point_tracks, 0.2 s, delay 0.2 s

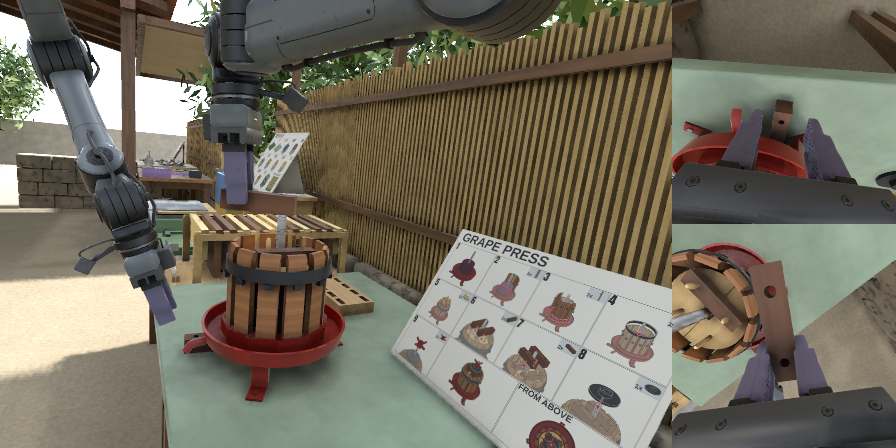R -141 -44 566, -1 98 18, -3 18 -98, 25. L -315 160 712, 24 93 29, -34 -20 92, 46. Base. Camera 396, 9 -98 -18
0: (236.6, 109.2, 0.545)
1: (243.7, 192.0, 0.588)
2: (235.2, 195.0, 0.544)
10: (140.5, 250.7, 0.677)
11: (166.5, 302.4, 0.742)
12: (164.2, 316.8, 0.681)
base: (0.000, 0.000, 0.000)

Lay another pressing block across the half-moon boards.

0: (248.3, 85.4, 0.615)
1: (251.5, 160.8, 0.655)
2: (251.4, 161.6, 0.622)
10: (140.6, 250.6, 0.678)
11: (166.6, 302.3, 0.742)
12: (164.2, 316.7, 0.682)
